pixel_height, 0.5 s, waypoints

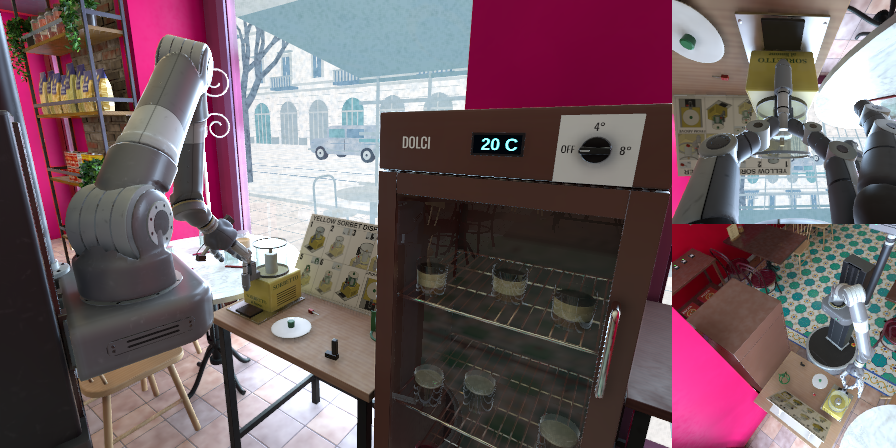R -315 429 1172, 37 76 53, -79 -4 61, 6, tips 0 -17 175, 30 95 176, 0 13 177, -30 95 176. Base. Camera 639, 0 26 97, 100 1 0

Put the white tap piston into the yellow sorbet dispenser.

R243265179500500500494t500520491i500500500m500469483r500500500
